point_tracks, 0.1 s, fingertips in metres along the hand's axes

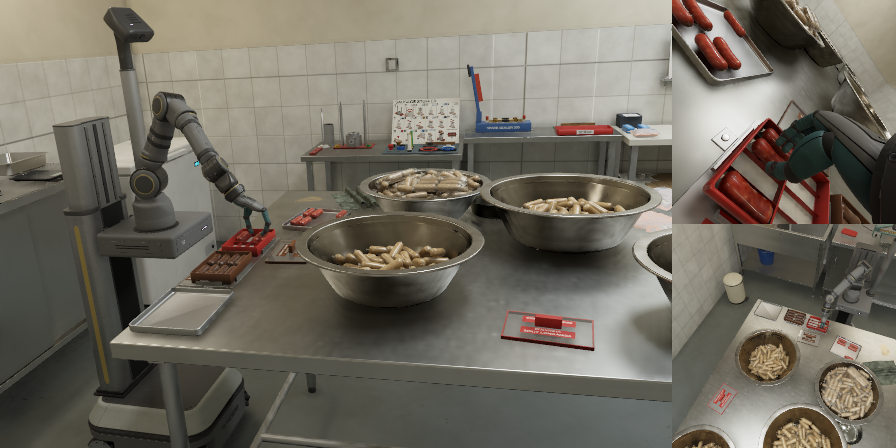R -232 20 1730, 5 95 30, 97 2 -23, 24, tips 13 21 105, 18 58 105, 4 58 106. Base. Camera 1433, -6 -95 -30
0: (252.7, 190.4, 1.694)
1: (249.5, 229.5, 1.735)
2: (263.6, 229.8, 1.724)
3 thumb: (0.013, 0.021, 0.105)
4 index: (0.018, 0.058, 0.105)
5 middle: (0.004, 0.058, 0.106)
base: (0.000, 0.000, 0.000)

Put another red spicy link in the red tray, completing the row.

0: (252.7, 184.9, 1.690)
1: (249.5, 224.2, 1.732)
2: (263.7, 224.5, 1.721)
3 thumb: (0.013, 0.022, 0.104)
